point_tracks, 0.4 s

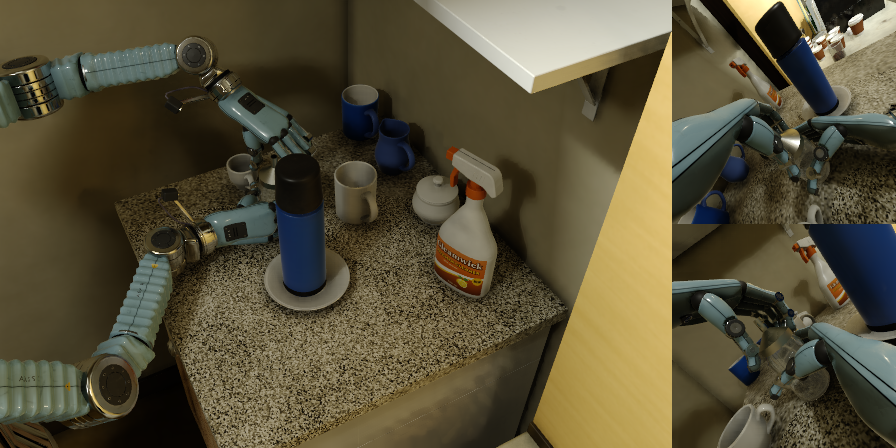R -119 -69 1345, 10 -57 82, 99 -1 -12, 58, tips 16 53 129, 25 127 127, 6 129 127, -11 132 123, -28 136 106. L -113 -95 1296, 0 71 71, -85 -37 37, 73, tips 16 -44 128, 25 -133 127, 6 -134 127, -12 -134 123, -28 -137 106. Camera 956, -1 -71 -70
0: (260.7, 222.4, 1.247)
1: (251.9, 186.8, 1.350)
2: (292.6, 186.3, 1.341)
3: (0.016, 0.053, 0.129)
4: (0.025, 0.127, 0.127)
5: (0.006, 0.129, 0.127)
6: (-0.011, 0.132, 0.123)
7: (-0.028, 0.136, 0.106)
10: (268.6, 117.8, 1.211)
11: (252.3, 162.5, 1.313)
12: (294.1, 180.0, 1.279)
13: (0.016, -0.044, 0.128)
14: (0.025, -0.133, 0.127)
15: (0.006, -0.134, 0.127)
16: (-0.012, -0.134, 0.123)
17: (-0.028, -0.137, 0.106)

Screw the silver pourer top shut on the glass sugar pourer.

0: (260.8, 222.7, 1.249)
1: (255.6, 187.0, 1.351)
2: (288.6, 186.7, 1.343)
3: (0.016, 0.067, 0.128)
4: (0.024, 0.114, 0.127)
5: (0.006, 0.119, 0.126)
6: (-0.011, 0.128, 0.123)
7: (-0.027, 0.134, 0.107)
10: (267.7, 119.3, 1.210)
11: (246.9, 172.2, 1.296)
12: (298.0, 173.1, 1.293)
17: (-0.028, -0.136, 0.106)
